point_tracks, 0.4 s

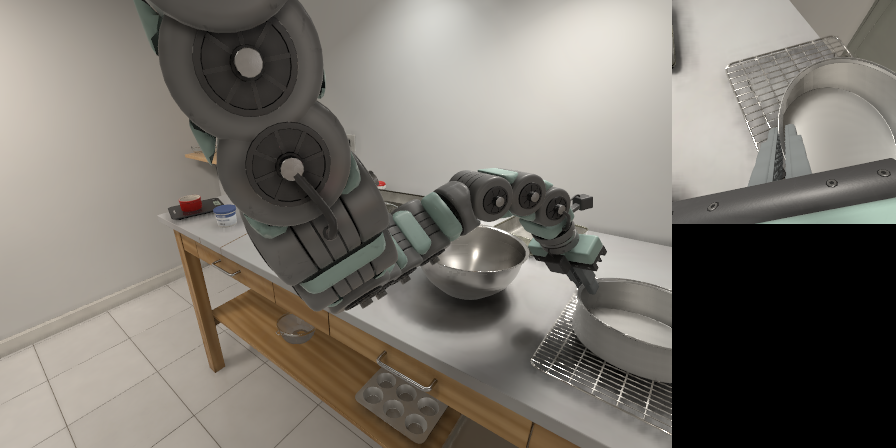R 518 126 705, 65 65 39, 46 8 -89, 7. Base. Camera 1391, -5 -92 -40
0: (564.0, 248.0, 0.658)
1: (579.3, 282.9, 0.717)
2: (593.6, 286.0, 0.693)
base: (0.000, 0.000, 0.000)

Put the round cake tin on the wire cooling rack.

0: (564.0, 248.0, 0.658)
1: (574.4, 281.8, 0.725)
2: (599.0, 287.2, 0.685)
